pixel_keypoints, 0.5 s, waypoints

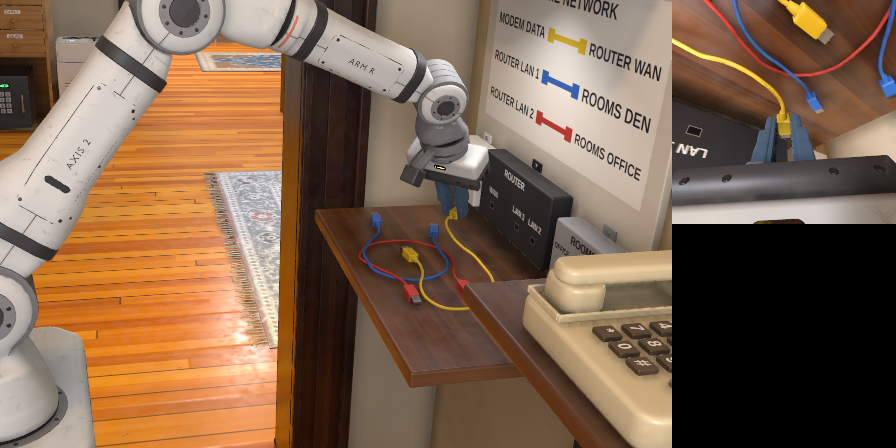R 183 -25 1254, 21 68 70, -84 -24 48, 14. Camera 1370, 5 -92 -38

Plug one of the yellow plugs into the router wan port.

R597376518621470508612464506
